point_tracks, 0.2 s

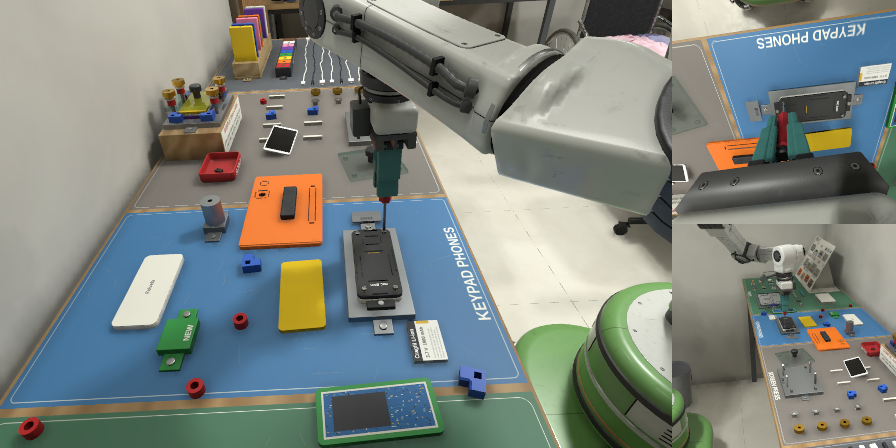R 68 -56 557, 4 79 61, 10 60 -79, 15. Base. Camera 1208, -4 -79 -61
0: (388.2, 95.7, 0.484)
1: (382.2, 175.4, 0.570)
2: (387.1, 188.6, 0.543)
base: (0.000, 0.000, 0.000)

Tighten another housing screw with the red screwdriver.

0: (388.0, 96.0, 0.484)
1: (380.0, 179.0, 0.564)
2: (389.1, 185.2, 0.550)
